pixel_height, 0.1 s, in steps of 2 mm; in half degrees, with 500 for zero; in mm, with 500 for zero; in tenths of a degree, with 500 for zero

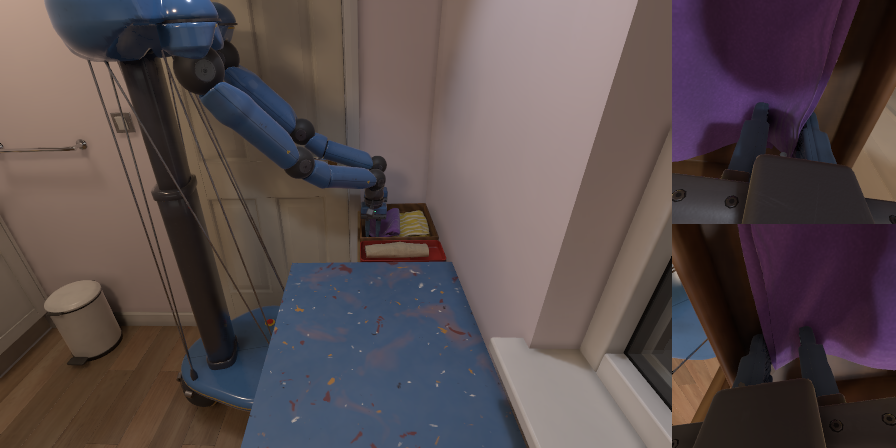R 109 701 1181, -4 100 0, 100 4 -5, 28. L 131 701 1329, -4 100 0, -100 -4 5, 28. Base. Camera 1504, -2 48 87, 100 5 0

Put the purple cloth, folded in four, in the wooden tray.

R371232401500500500500 L373214401 B500500500
